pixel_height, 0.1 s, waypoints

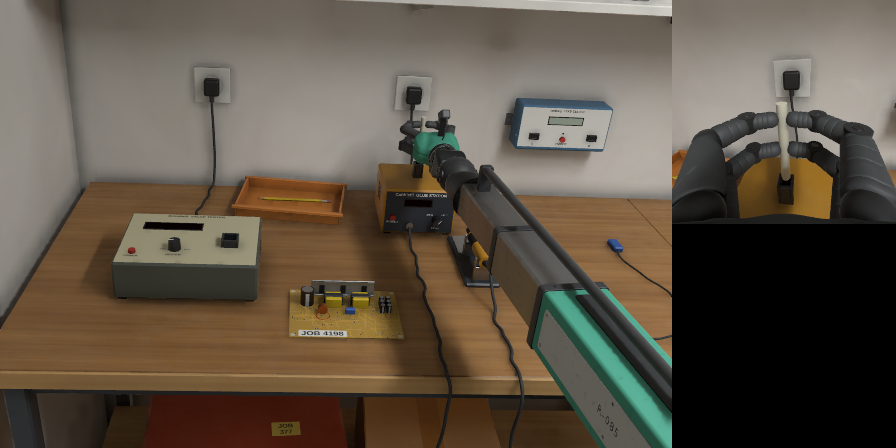R 218 540 1512, -17 0 98, 98 2 17, 6, tips 18 -12 130, 18 10 130, -18 11 130, -18 -11 130. Camera 756, 3 46 89, 100 -6 0

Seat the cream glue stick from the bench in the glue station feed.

R420133209499500499494t500504499i500494497m500494497r500507497
